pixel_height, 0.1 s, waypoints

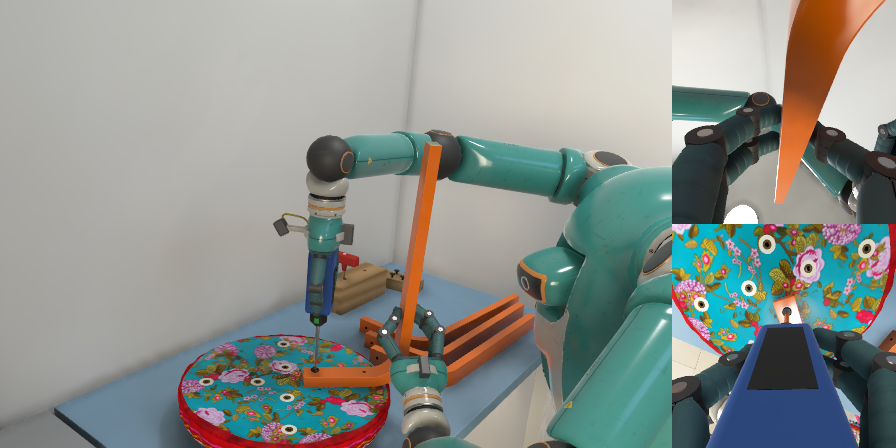R 2 428 955, -1 100 -2, 14 2 99, 36, tips 0 -25 145, 12 28 146, -12 28 146. L 157 453 970, -6 -49 87, -100 -3 -8, 13, tips 0 22 144, 12 -8 146, -12 -8 145. Base. Camera 663, 2 30 95, 100 -7 0

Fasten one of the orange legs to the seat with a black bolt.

R314285255501499500486t500529487i500477493m500476492 L410315209499499500487t500475489i500521489m500523486 B500500500
